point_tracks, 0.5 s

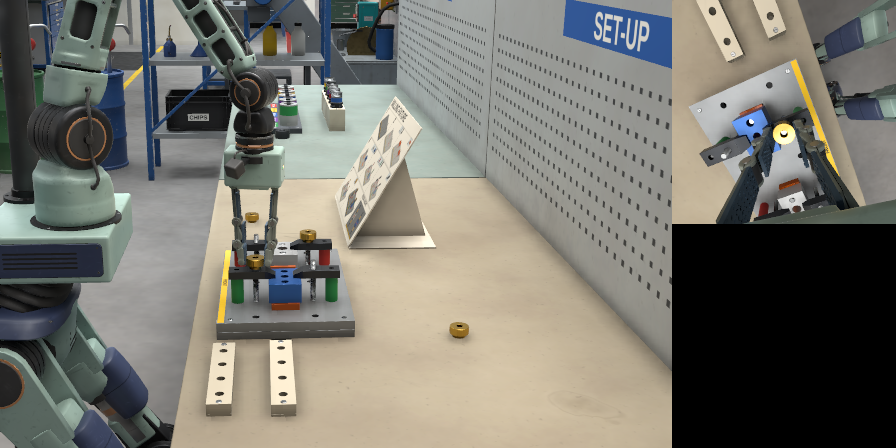R -139 48 1582, -2 96 29, -100 -3 5, 31. Base. Camera 630, 1 -96 -29
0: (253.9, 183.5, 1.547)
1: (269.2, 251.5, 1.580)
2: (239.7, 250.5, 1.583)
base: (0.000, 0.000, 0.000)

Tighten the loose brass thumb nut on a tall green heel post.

0: (253.5, 184.1, 1.548)
1: (258.2, 255.6, 1.562)
2: (249.9, 247.6, 1.603)
